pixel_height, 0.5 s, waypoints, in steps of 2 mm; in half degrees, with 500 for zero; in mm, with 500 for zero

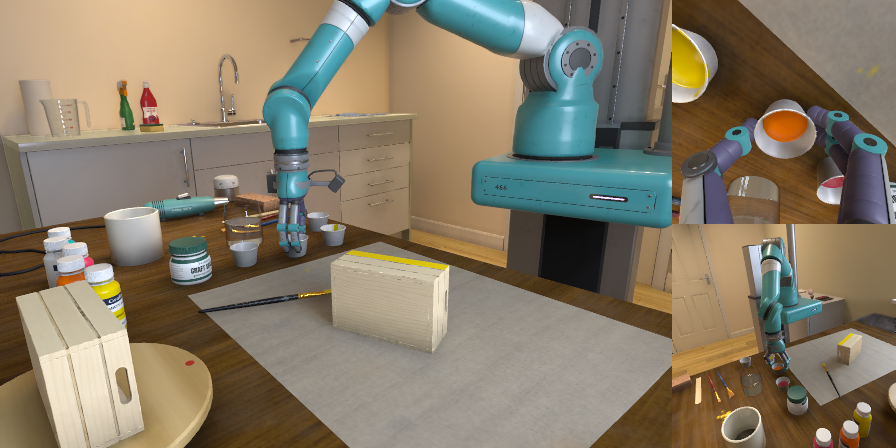R -78 238 753, 0 100 0, -18 0 -98, 38, tips 0 -27 122, 10 25 123, -10 27 123. Camera 994, -1 27 96, 100 3 0

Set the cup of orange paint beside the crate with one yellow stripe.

R295231385500500500485t500506498i500495499m500495499
